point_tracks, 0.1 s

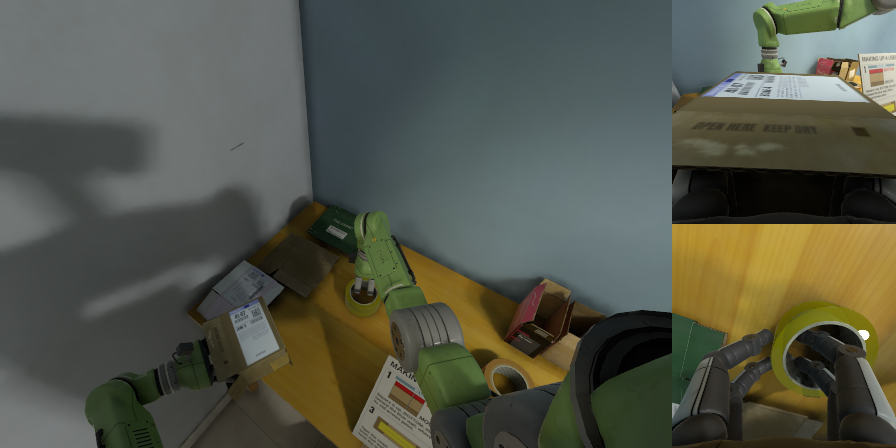R 88 182 926, 0 68 73, -19 72 -67, 24, tips 19 -20 146, 18 20 146, -18 19 146, -18 -20 146. L -191 263 680, 85 -25 46, 51 63 -59, 106, tips 18 62 149, 18 -59 152, -18 -60 152, -18 62 151. Base. Camera 831, 0 -69 -73
0: (367.2, 259.2, 0.839)
1: (364.9, 276.8, 0.941)
2: (363.1, 289.0, 0.912)
3: (0.019, -0.020, 0.146)
4: (0.018, 0.020, 0.146)
5: (-0.018, 0.019, 0.146)
6: (-0.018, -0.020, 0.146)
10: (192.3, 366.1, 0.624)
11: (259.8, 366.4, 0.643)
12: (240.5, 318.0, 0.717)
13: (0.018, 0.062, 0.149)
14: (0.018, -0.059, 0.152)
15: (-0.018, -0.060, 0.152)
16: (-0.018, 0.062, 0.151)
base: (0.000, 0.000, 0.000)

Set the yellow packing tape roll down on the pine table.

0: (367.0, 259.3, 0.838)
1: (365.1, 275.3, 0.944)
2: (362.7, 290.7, 0.907)
3: (0.018, -0.026, 0.146)
4: (0.018, 0.025, 0.147)
5: (-0.018, 0.026, 0.146)
6: (-0.018, -0.027, 0.146)
10: (192.1, 366.3, 0.624)
11: (261.5, 371.1, 0.636)
12: (239.1, 314.6, 0.722)
13: (0.018, 0.093, 0.135)
14: (0.018, -0.111, 0.120)
15: (-0.018, -0.111, 0.120)
16: (-0.018, 0.111, 0.120)
